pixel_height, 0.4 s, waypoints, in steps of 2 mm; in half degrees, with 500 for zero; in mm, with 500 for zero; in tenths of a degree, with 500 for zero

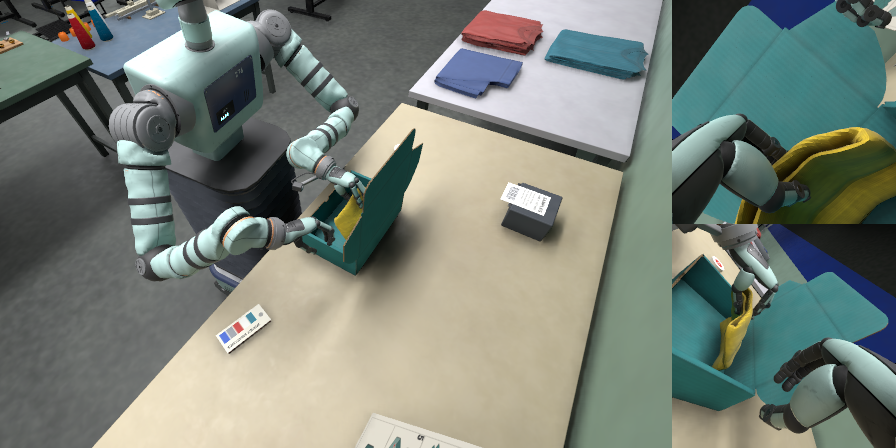R -62 643 439, 41 91 -3, 81 -35 47, 26, tips 13 20 104, 18 59 105, 4 59 105. L 37 676 588, 52 79 -34, -66 62 43, 12, tips 12 -17 105, 18 -41 105, 4 -41 106. Base. Camera 1579, -3 79 61, 100 4 0

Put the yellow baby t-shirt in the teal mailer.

R319244468500500501501t499499500i500500500m500500500 L346207429514500521488t503464486i497519490m501517488 B500500500
